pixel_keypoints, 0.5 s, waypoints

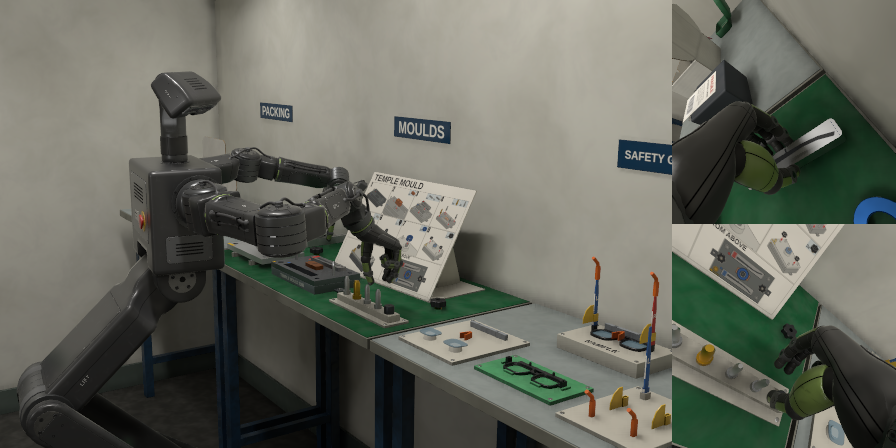R 100 123 1874, 1 98 21, 86 -11 50, 28, tips 15 25 125, 24 68 126, 6 68 125, -10 40 66, -21 39 59. L -34 38 2628, 0 98 20, 53 17 -83, 23, tips 15 -27 125, 21 -65 126, 4 -65 126, -13 -65 122, -28 -65 109. Base. Camera 600, -1 -98 -20

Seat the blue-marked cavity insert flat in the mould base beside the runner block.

R542502500534580501550576499t500500500i500500500m500500500r500500500l499500500 L488461500491518502487515497t502481494i499512496m500505498r500503499l500503500 B500500500
